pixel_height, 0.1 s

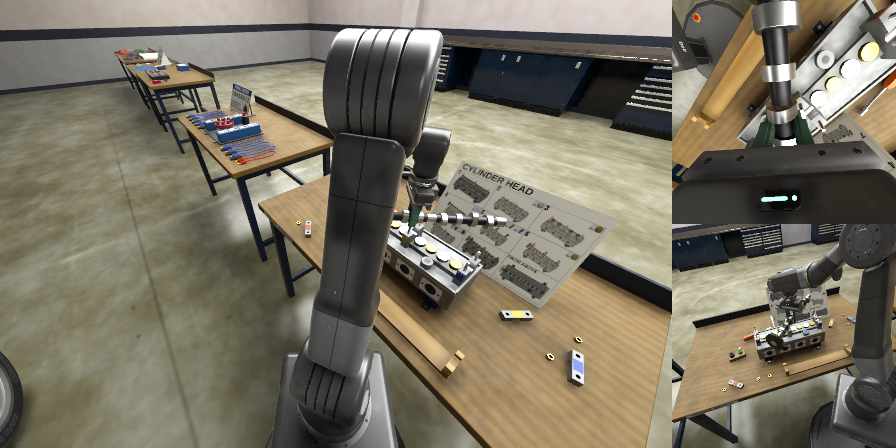R 221 455 543, -2 100 -2, 7 3 100, 25. Base. Camera 703, 0 66 75, 100 0 0

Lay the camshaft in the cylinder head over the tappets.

R409211249501534498476 B500500500
